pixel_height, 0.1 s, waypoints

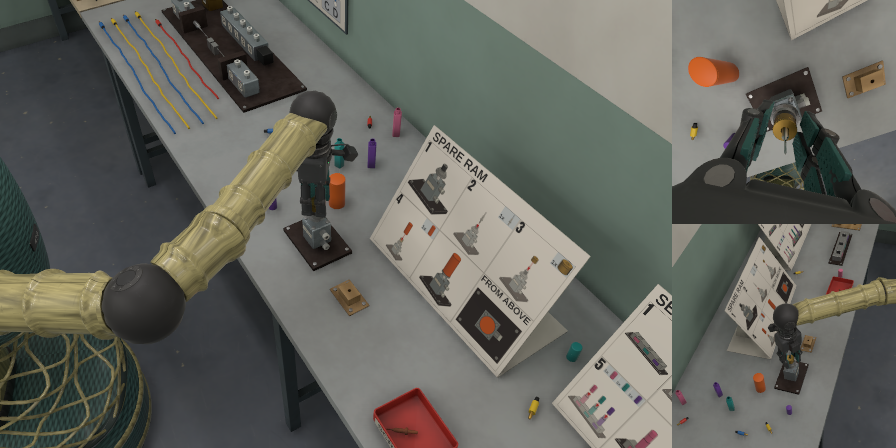R -44 998 983, 0 100 1, -14 0 -99, 38. Base. Camera 1130, 0 74 68, 100 0 0

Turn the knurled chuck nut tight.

R315200132500502500479 B500500500
